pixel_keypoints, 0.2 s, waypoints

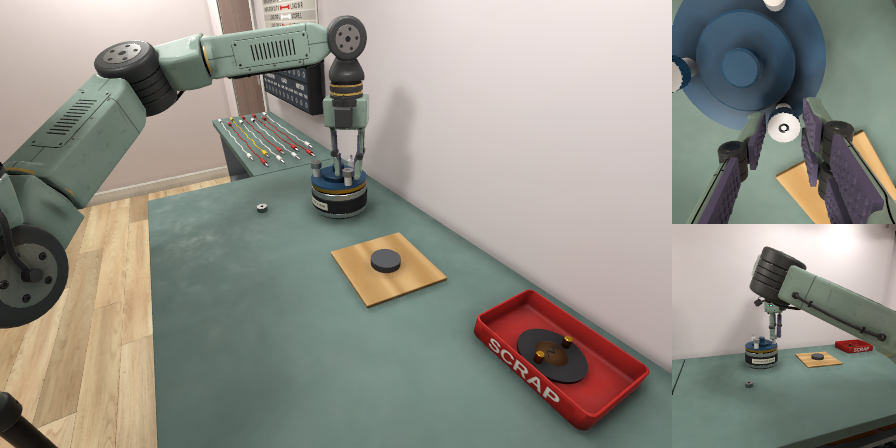R 26 -123 706, 4 84 54, 98 7 -18, 30. Base. Camera 403, -4 -84 -54

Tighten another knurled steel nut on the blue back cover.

R510330500500414500522415500 B500500500
